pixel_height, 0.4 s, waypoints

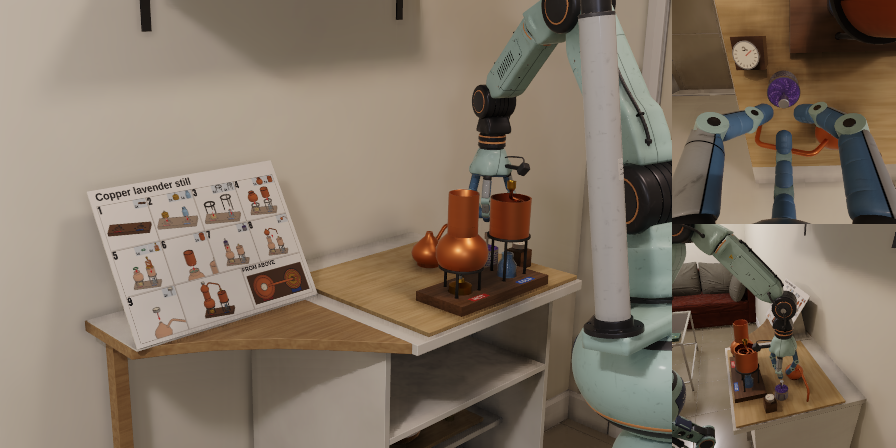R 341 510 1889, 0 100 -1, -98 0 -19, 25, tips 0 -21 146, 17 10 146, -18 10 146. Base. Camera 640, 0 27 96, 100 0 0

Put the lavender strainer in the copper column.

R487222107501499500500t500500500i500500500m500500500 B500500500
